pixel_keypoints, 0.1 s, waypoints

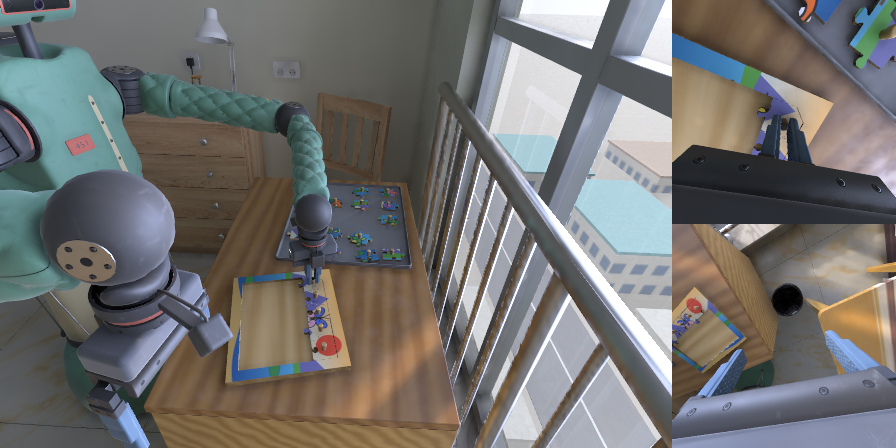R -176 174 407, -2 82 57, -26 54 -80, 110. L -60 142 977, -4 80 59, 94 -17 29, 10. Base. Camera 702, 2 -83 -56

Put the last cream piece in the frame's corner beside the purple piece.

R309623501371669500297829500 L476526501485577503467582497 B500500500
